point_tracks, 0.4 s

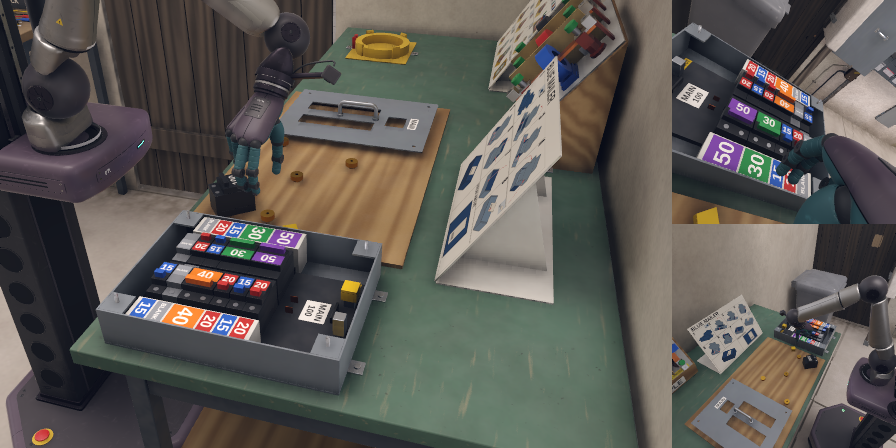R -123 -81 1068, 0 83 56, -49 49 -72, 58, tips 15 10 124, 24 83 125, 6 83 125, -10 40 66, -22 39 59. Base. Camera 672, 1 -83 -56
0: (257.8, 110.6, 1.000)
1: (275.9, 166.0, 1.096)
2: (249.5, 186.0, 1.040)
3: (0.015, 0.010, 0.124)
4: (0.024, 0.083, 0.125)
5: (0.006, 0.083, 0.125)
6: (-0.010, 0.040, 0.066)
7: (-0.022, 0.039, 0.059)
base: (0.000, 0.000, 0.000)

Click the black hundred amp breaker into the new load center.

0: (223.9, 90.0, 1.072)
1: (250.1, 147.4, 1.155)
2: (209.7, 157.1, 1.124)
4: (0.024, 0.084, 0.126)
